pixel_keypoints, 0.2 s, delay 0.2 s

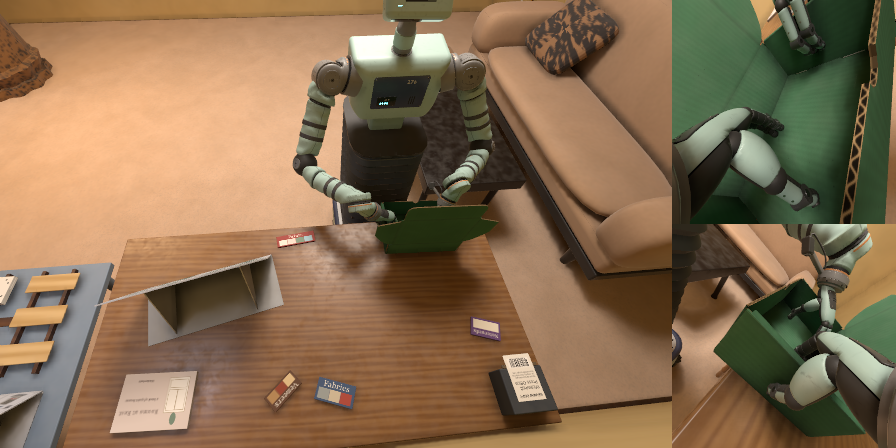R 182 8 1149, 6 54 84, 100 -8 -2, 14, tips 12 27 103, 14 53 104, 3 54 103. L 348 24 1170, -3 56 83, 55 -68 48, 81, tips 13 7 103, 18 -89 104, 3 -90 106. Base. Camera 1769, 2 -54 -84

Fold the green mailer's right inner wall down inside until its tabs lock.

R542477504544504503549503501t505535482i502476490m501487496 L599483506594495505584524507t501499500m501503502 B500500500
